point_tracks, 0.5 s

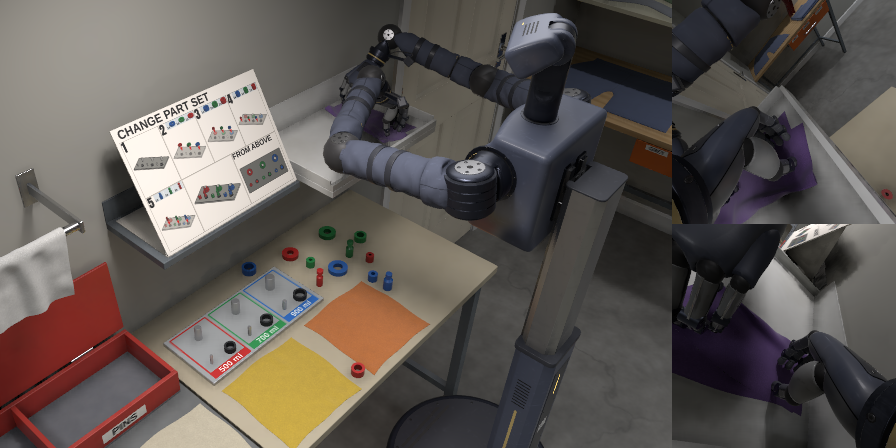R 69 -353 2128, -12 75 65, -73 38 -57, 27, tips 15 26 124, 21 68 126, 4 68 125, -13 68 121, -28 70 109. L 163 -272 2032, -8 73 68, -74 41 -53, 27, tips 15 -26 125, 21 -68 125, 4 -68 126, -13 -68 122, -27 -70 109. Base. Camera 1431, 4 -79 -62
0: (363.6, 70.0, 2.049)
1: (363.4, 103.3, 2.141)
2: (352.2, 107.8, 2.114)
3: (0.015, 0.026, 0.124)
4: (0.021, 0.068, 0.126)
5: (0.004, 0.068, 0.125)
6: (-0.013, 0.068, 0.121)
7: (-0.028, 0.070, 0.109)
10: (397.8, 92.7, 1.951)
11: (386.2, 131.2, 2.020)
12: (397.6, 125.6, 2.045)
13: (0.015, -0.026, 0.125)
14: (0.021, -0.068, 0.125)
15: (0.004, -0.068, 0.126)
16: (-0.013, -0.068, 0.122)
17: (-0.027, -0.070, 0.109)
base: (0.000, 0.000, 0.000)

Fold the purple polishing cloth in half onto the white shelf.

0: (365.3, 61.7, 2.028)
1: (364.7, 95.2, 2.121)
2: (353.5, 99.7, 2.095)
5: (0.004, 0.068, 0.126)
7: (-0.028, 0.069, 0.109)
10: (402.3, 92.4, 1.940)
11: (389.7, 130.2, 2.012)
12: (401.2, 124.5, 2.037)
15: (0.004, -0.067, 0.126)
16: (-0.012, -0.067, 0.122)
